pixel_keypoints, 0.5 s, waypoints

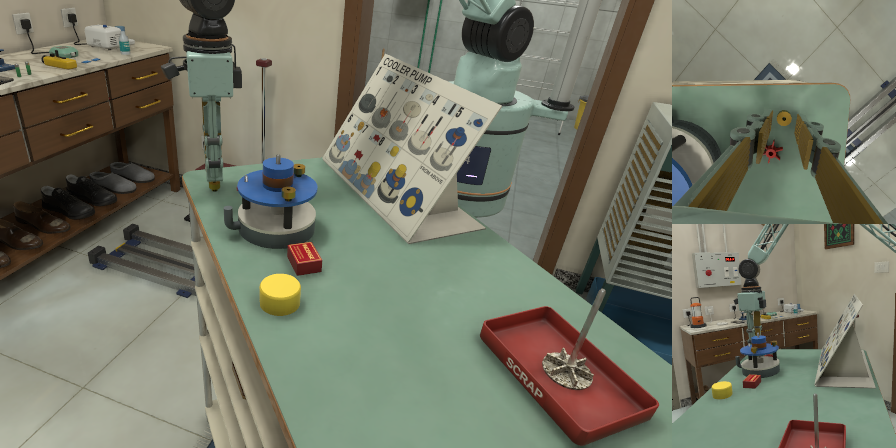R -261 -125 1043, -8 86 50, -27 -50 82, 37. Camera 499, 8 -86 -50

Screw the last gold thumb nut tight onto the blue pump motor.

R376347512380435512378419511
